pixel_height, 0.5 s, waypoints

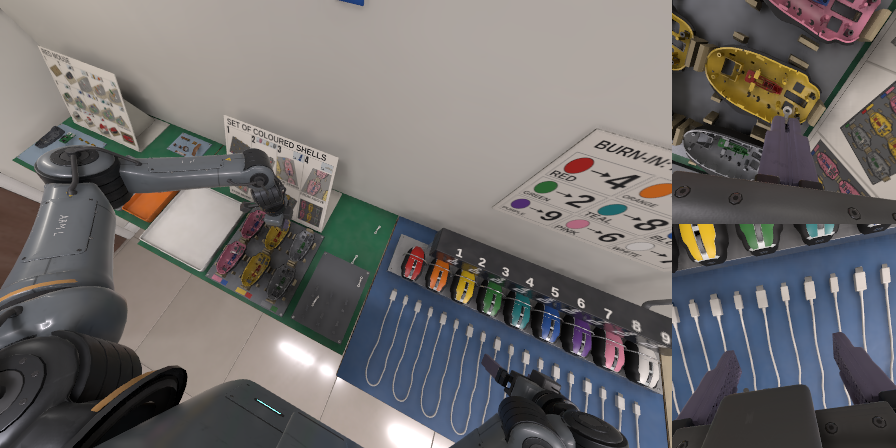R 423 647 -107, 14 94 31, 91 0 -42, 94. L -184 720 321, 0 100 0, 15 0 99, 2. Base. Head 25 66. Camera 794, 0 91 41, 100 0 0

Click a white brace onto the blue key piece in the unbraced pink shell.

R508371147500500500500 L256216064501510500498 B500500500 E499500
